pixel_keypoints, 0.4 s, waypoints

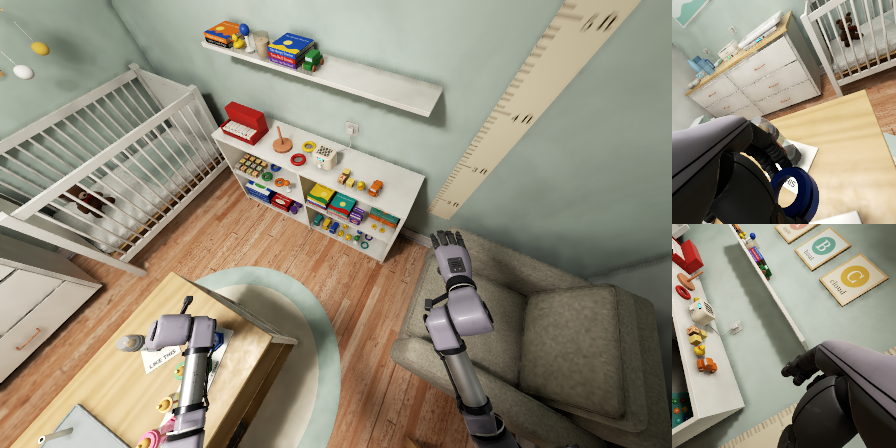R 315 92 677, 30 -3 95, -19 -98 3, 96, tips 15 -12 123, 26 105 124, 5 106 125, -16 106 122, -40 102 103. L -512 346 735, 0 48 88, 100 -1 0, 47, tips 15 -14 124, 23 -77 125, 5 -76 125, -12 -42 56, -28 -39 51. Base. Camera 1800, 0 -49 -87

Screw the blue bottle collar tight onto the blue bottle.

R610555500606572500599516500 L324665477357661489341675471t501482498i499509499m500509498r500500501l500500500 B500500500
